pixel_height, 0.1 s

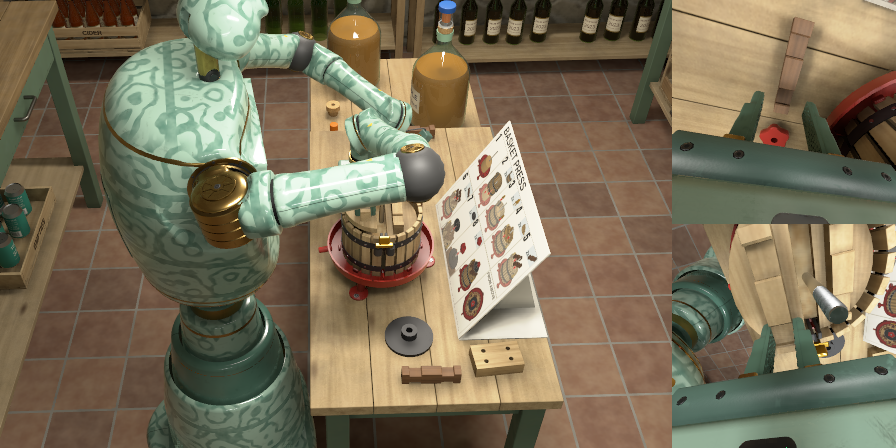R 47 1156 1225, 0 100 0, 100 0 3, 22. L 115 1285 1448, 0 100 0, 4 0 -100, 46. Base. Camera 1366, -1 70 71, 100 1 0

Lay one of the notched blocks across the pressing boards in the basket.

R365208208500500500479 L387186074
